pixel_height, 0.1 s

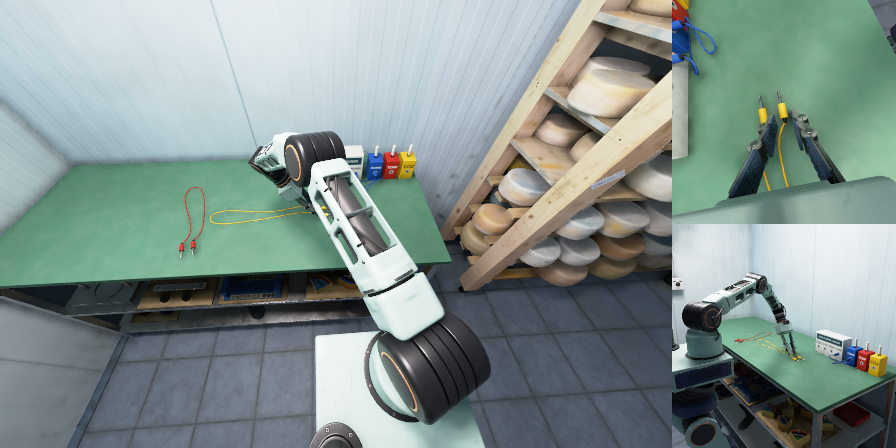R -79 666 597, 53 84 4, 9 -1 -100, 27. Base. Head -4 52. Camera 716, 0 79 62, 100 0 0

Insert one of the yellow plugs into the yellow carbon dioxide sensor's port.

R317209039500500500500 B500500500
